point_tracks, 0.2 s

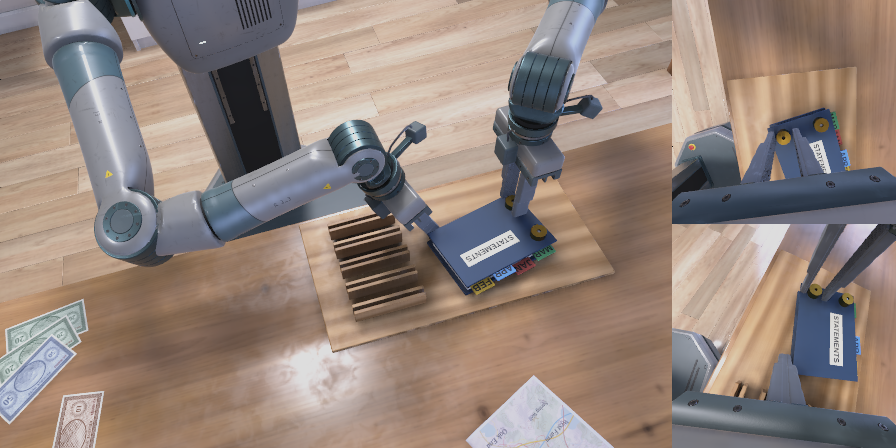R 165 7 1013, 53 42 74, 42 63 -66, 0. L 304 -41 992, 11 58 81, 29 76 -58, 32. Base. Camera 868, -11 -58 -81
0: (399.2, 195.4, 0.924)
1: (426.7, 223.4, 1.020)
2: (432.7, 230.6, 1.006)
10: (523.8, 151.1, 0.895)
11: (520.0, 210.2, 0.977)
12: (505.9, 187.8, 1.007)
base: (0.000, 0.000, 0.000)

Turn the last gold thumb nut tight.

0: (399.4, 195.4, 0.924)
1: (426.7, 223.3, 1.020)
2: (432.8, 230.5, 1.006)
10: (523.6, 151.2, 0.895)
11: (525.8, 206.8, 0.980)
12: (499.9, 191.3, 1.005)
